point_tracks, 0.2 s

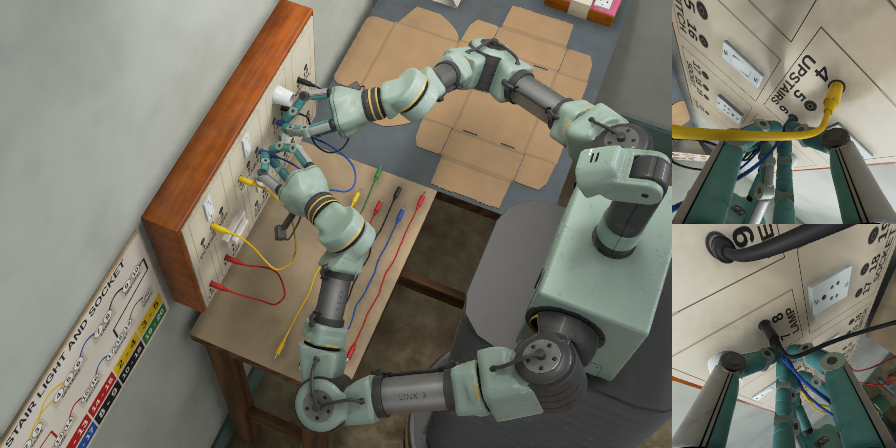R -86 -185 1610, -94 19 27, 21 98 5, 6, tips 0 -10 146, 10 6 146, -10 5 146. L -117 -122 1575, -57 -60 56, -81 28 -52, 6, tips 0 11 146, 10 -5 146, -10 -5 146. Base. Camera 1660, 0 -49 -87
0: (350.1, 108.9, 1.577)
1: (287.4, 116.7, 1.609)
2: (290.5, 130.7, 1.610)
3: (0.000, -0.010, 0.146)
4: (0.010, 0.006, 0.146)
5: (-0.010, 0.005, 0.146)
10: (307.3, 193.9, 1.508)
11: (264.6, 157.5, 1.568)
12: (276.8, 154.0, 1.582)
13: (0.000, 0.011, 0.146)
14: (0.010, -0.005, 0.146)
15: (-0.010, -0.005, 0.146)
base: (0.000, 0.000, 0.000)

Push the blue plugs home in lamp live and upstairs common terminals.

0: (350.1, 109.2, 1.577)
1: (287.8, 119.0, 1.609)
2: (290.2, 129.5, 1.610)
3: (0.000, 0.004, 0.137)
4: (-0.010, -0.005, 0.132)
5: (0.009, -0.005, 0.133)
10: (307.7, 193.7, 1.508)
11: (264.6, 157.4, 1.568)
12: (277.8, 153.7, 1.583)
13: (0.000, -0.007, 0.135)
14: (-0.013, 0.007, 0.129)
15: (0.012, 0.006, 0.129)
